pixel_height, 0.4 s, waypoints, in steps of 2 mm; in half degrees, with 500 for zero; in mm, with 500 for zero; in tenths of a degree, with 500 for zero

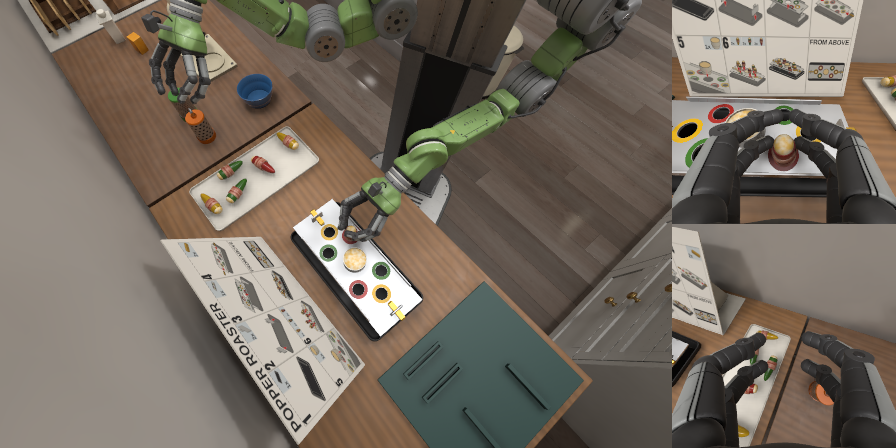R -371 538 539, -34 71 -62, -88 0 48, 40, tips 18 -27 146, 18 28 147, -18 28 147, -18 -28 146. L 7 707 268, -68 49 -54, -62 0 78, 5, tips 18 12 144, 18 -9 142, -18 -19 146, -18 20 146. Base. Camera 1674, -3 93 37, 100 3 0

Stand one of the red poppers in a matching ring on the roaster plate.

R177092568500500500501t500500500i500500500m500500500r500500500 L347230482500500500503t500502500i500498501m500508497r500492497 B500500500
